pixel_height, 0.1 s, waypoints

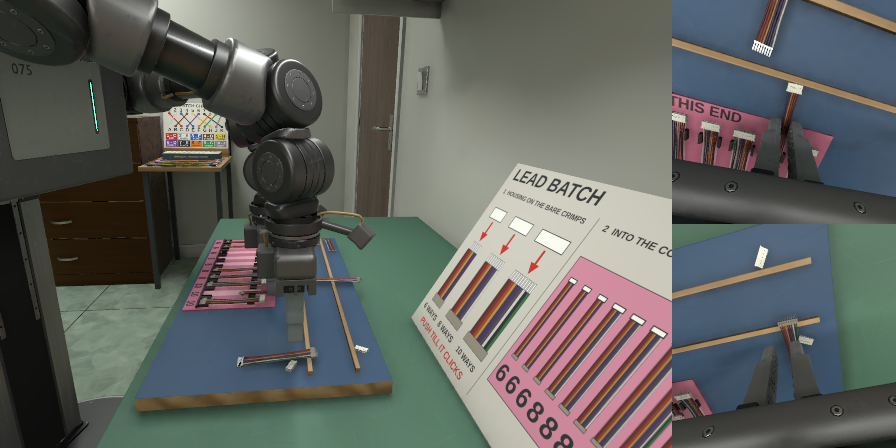R -48 277 460, 0 100 0, 13 0 -99, 15. L -105 304 642, 0 100 0, 19 0 -98, 9. Camera 339, 1 28 96, 100 -2 0

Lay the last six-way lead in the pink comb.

R294326062 L272283039500500500491
